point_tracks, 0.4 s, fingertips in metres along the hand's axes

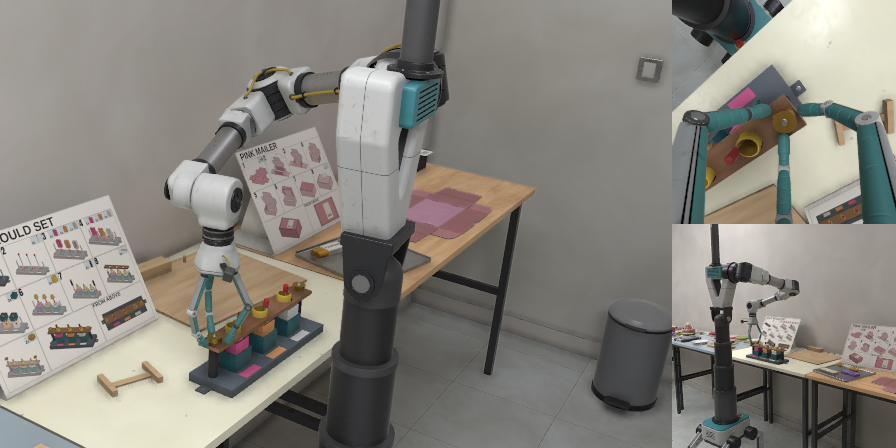R -237 221 1626, -8 93 35, -99 -12 10, 37, tips 0 -25 200, 22 13 199, -21 12 199. Base. Camera 1705, 9 -93 -35
0: (215.7, 280.0, 1.584)
1: (228.3, 337.6, 1.624)
2: (199.8, 333.7, 1.629)
3 thumb: (0.000, -0.025, 0.200)
4 index: (0.022, 0.013, 0.199)
5 middle: (-0.021, 0.012, 0.199)
base: (0.000, 0.000, 0.000)

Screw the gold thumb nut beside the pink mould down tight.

0: (215.8, 280.0, 1.584)
1: (228.8, 335.3, 1.632)
2: (199.2, 335.9, 1.621)
3 thumb: (0.000, -0.025, 0.199)
